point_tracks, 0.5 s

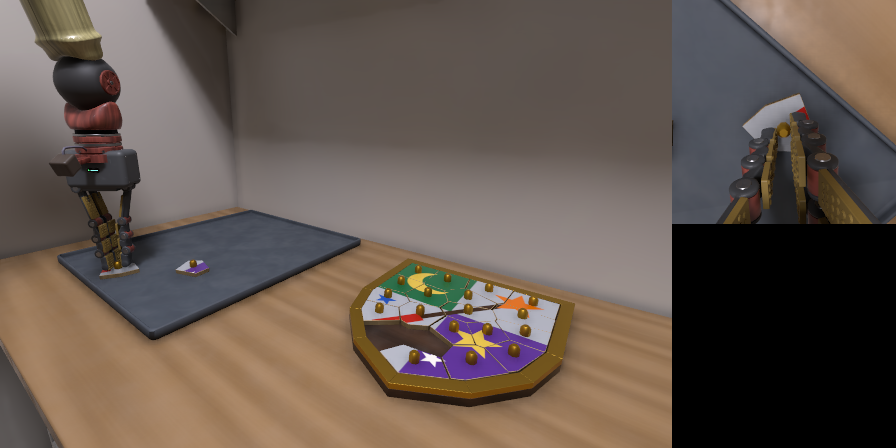R -376 54 598, -1 96 29, -100 0 -7, 11. Base. Camera 265, 1 -96 -29
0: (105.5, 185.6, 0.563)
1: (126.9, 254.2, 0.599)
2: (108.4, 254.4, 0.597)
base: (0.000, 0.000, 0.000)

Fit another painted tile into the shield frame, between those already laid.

0: (105.9, 177.1, 0.557)
1: (124.2, 247.0, 0.592)
2: (112.2, 247.0, 0.591)
